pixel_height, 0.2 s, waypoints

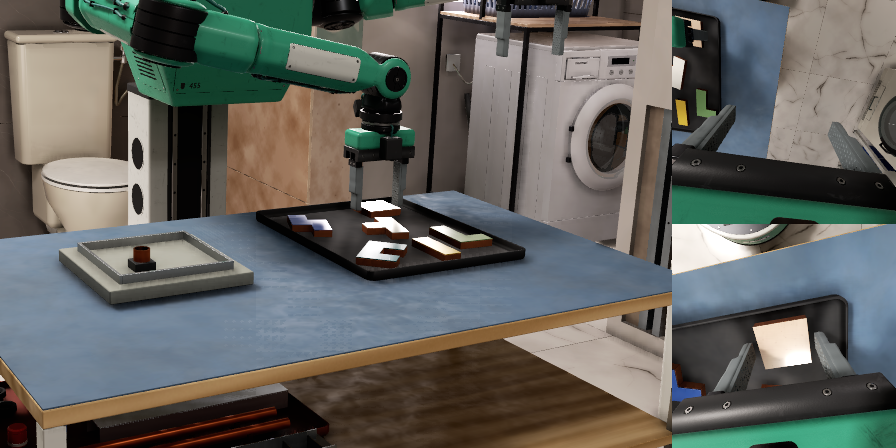R 88 451 1818, 1 100 -1, 86 0 50, 70. L 335 195 1890, 0 100 0, 86 0 51, 110. Camera 476, 1 26 96, 100 -4 0

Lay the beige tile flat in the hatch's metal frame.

R376200025500499501478 L530047281500500500500
